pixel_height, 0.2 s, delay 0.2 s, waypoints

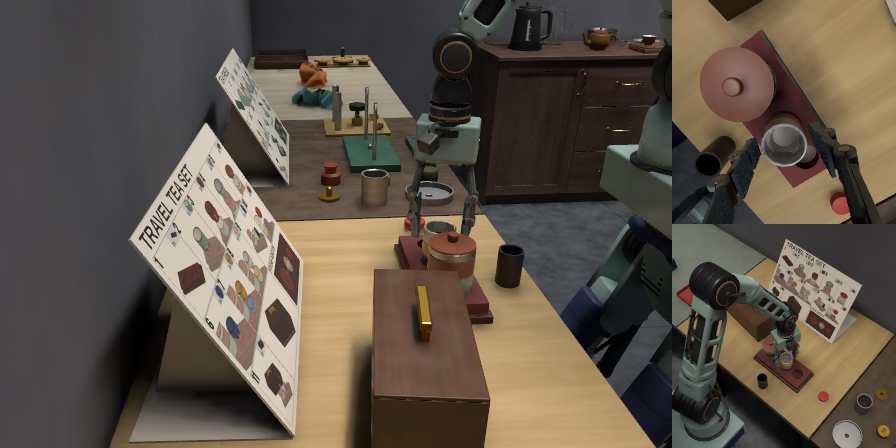R 172 418 870, 0 100 0, -96 0 27, 67. Base. Camera 518, 0 43 90, 100 0 0

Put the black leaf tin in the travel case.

R441211126500500499500 B500500500
